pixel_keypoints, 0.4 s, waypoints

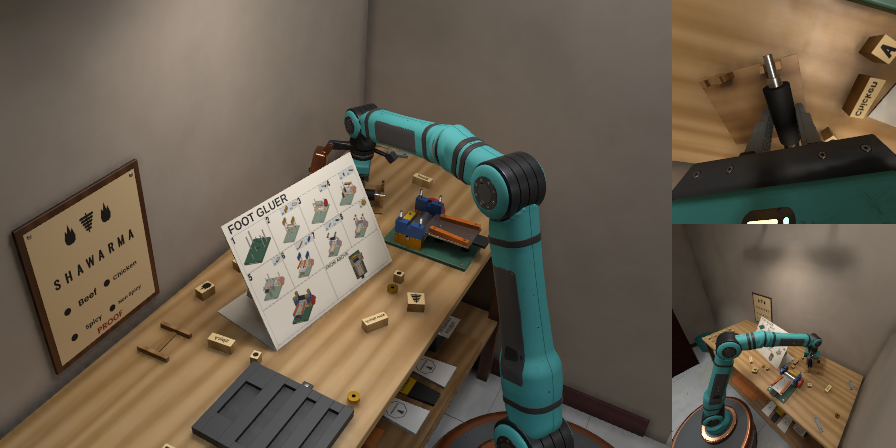R 69 -88 1953, -2 81 58, -11 58 -81, 31. Base. Camera 1110, 2 -81 -58

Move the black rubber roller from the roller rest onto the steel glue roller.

R529378488528429486527440490 B500500500
